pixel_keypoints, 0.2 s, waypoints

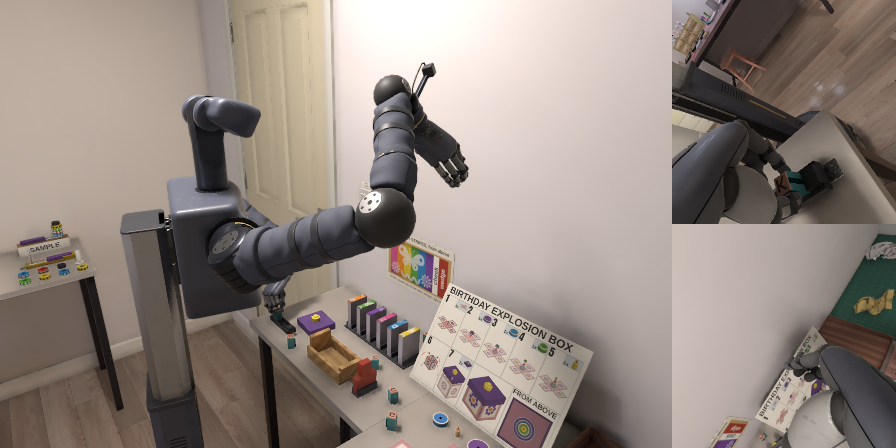R 237 -141 1070, 19 38 91, 78 51 -37, 96, tips 15 -12 123, 21 106 124, 4 106 125, -13 107 122, -28 104 102. L -208 306 1673, 17 96 23, 78 -27 57, 8, tips 15 -30 124, 15 -62 125, 7 -45 63, -10 -43 56, -22 -41 51. Camera 919, -2 -93 -35

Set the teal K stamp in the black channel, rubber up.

R604362500 L434582502443627500438630504t502484495i503516495m500500500r500501500l501501500
